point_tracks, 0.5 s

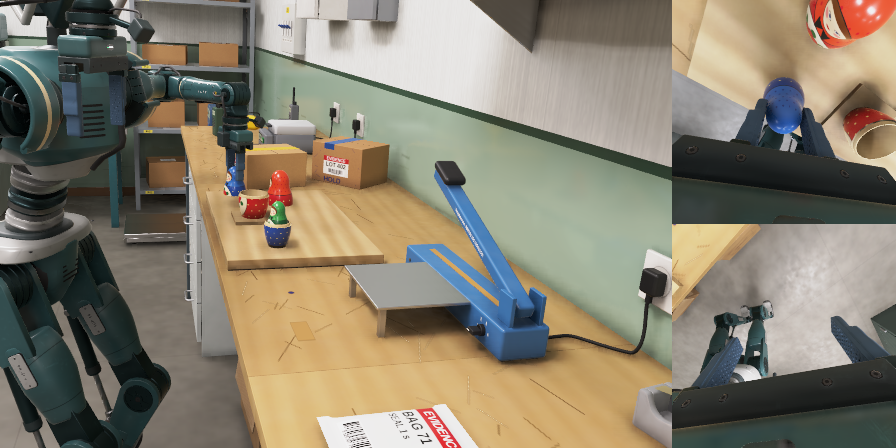R -347 -149 965, -5 96 28, -17 27 -95, 110. L -267 -132 1754, -5 96 28, 57 26 -78, 41. Base. Camera 1373, 5 -96 -28
0: (92.6, 35.3, 0.931)
1: (118.3, 115.6, 1.027)
2: (72.4, 126.9, 0.904)
10: (234.4, 127.9, 1.720)
11: (239.5, 175.5, 1.730)
12: (228.9, 170.9, 1.778)
base: (0.000, 0.000, 0.000)

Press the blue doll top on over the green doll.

0: (92.7, 35.4, 0.931)
1: (118.4, 115.7, 1.027)
2: (72.5, 127.0, 0.904)
10: (246.2, 109.8, 1.612)
11: (250.5, 160.3, 1.626)
12: (240.9, 156.6, 1.665)
